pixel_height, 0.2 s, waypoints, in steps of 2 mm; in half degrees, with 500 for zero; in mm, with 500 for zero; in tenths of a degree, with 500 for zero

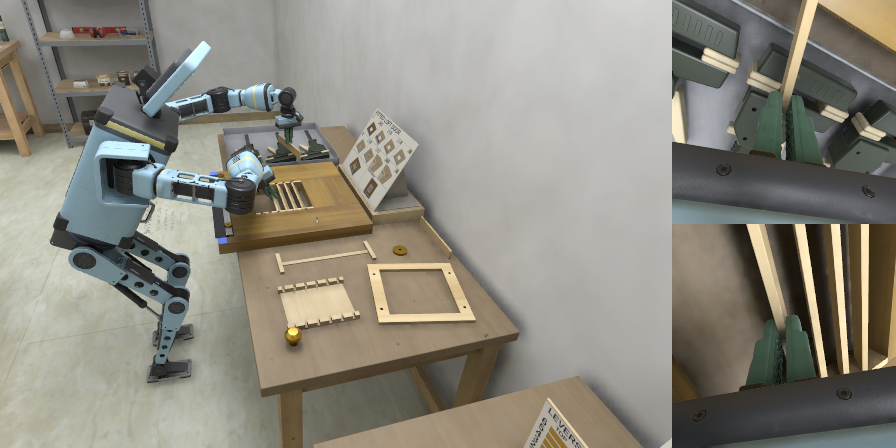R -223 866 1531, 48 86 14, 83 -50 24, 6. L -192 782 1913, 0 100 0, -86 0 -50, 6. Base. Camera 1712, 2 54 84, 100 -4 0

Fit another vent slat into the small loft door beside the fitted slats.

R273197421500500500494 L288140465500500500494
